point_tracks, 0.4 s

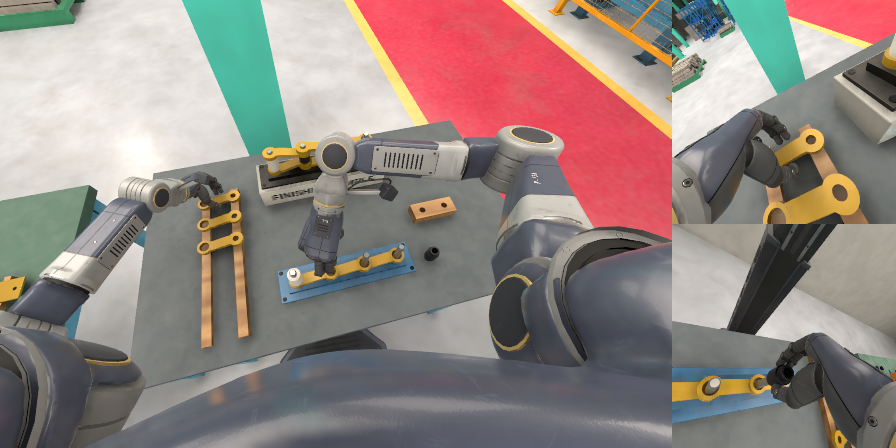R -14 77 550, 0 47 88, -27 85 -45, 26, tips 15 26 124, 23 66 126, 6 66 125, -10 42 57, -22 42 52. L -359 -79 745, 24 40 88, 24 86 -46, 39, tips 15 -20 124, 23 -73 125, 6 -73 125, -10 -40 66, -21 -39 60. Base. Head -9 62. Camera 661, 0 -47 -88
0: (327.0, 233.9, 0.445)
1: (331.6, 248.1, 0.561)
2: (325.8, 266.7, 0.540)
3: (0.015, 0.026, 0.124)
4: (0.023, 0.066, 0.126)
5: (0.006, 0.066, 0.125)
6: (-0.010, 0.042, 0.057)
7: (-0.022, 0.042, 0.052)
10: (185.8, 173.8, 0.639)
11: (216.6, 204.8, 0.732)
12: (216.3, 189.2, 0.759)
13: (0.015, -0.020, 0.124)
14: (0.023, -0.073, 0.125)
15: (0.006, -0.073, 0.125)
16: (-0.010, -0.040, 0.066)
17: (-0.021, -0.039, 0.060)
base: (0.000, 0.000, 0.000)
head: (-0.158, 1.083)

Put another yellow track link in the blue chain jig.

0: (327.7, 240.4, 0.469)
1: (331.1, 255.4, 0.582)
2: (327.3, 267.7, 0.568)
3: (0.016, 0.036, 0.122)
4: (0.023, 0.061, 0.124)
5: (0.006, 0.061, 0.124)
6: (-0.011, 0.042, 0.056)
7: (-0.021, 0.041, 0.052)
10: (187.4, 175.6, 0.646)
11: (217.6, 202.0, 0.746)
12: (217.4, 194.4, 0.759)
13: (0.017, -0.044, 0.118)
14: (0.023, -0.059, 0.122)
15: (0.006, -0.059, 0.122)
16: (-0.010, -0.040, 0.064)
17: (-0.021, -0.039, 0.058)
